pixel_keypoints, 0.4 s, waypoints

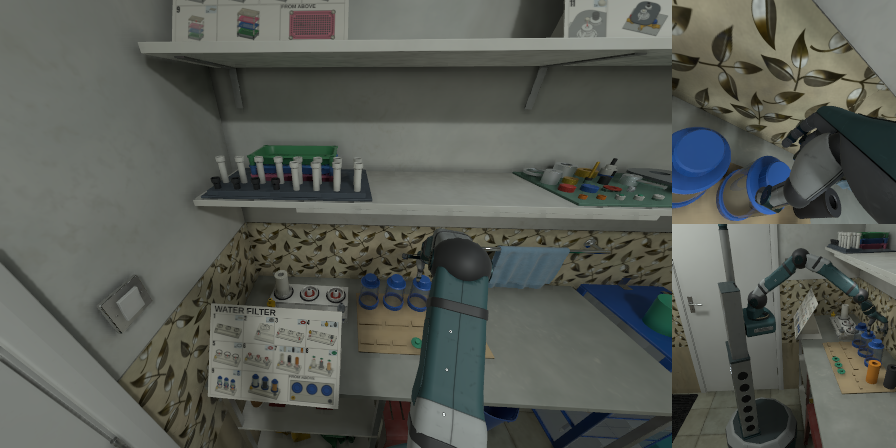R 349 204 945, -1 86 50, 34 -47 81, 42, tips 15 8 124, 15 86 126, 6 44 74. Base. Camera 847, 0 -86 -50

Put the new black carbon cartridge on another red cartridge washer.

R625540499616582496617567502t500500500i500501500m500500500 B500500500
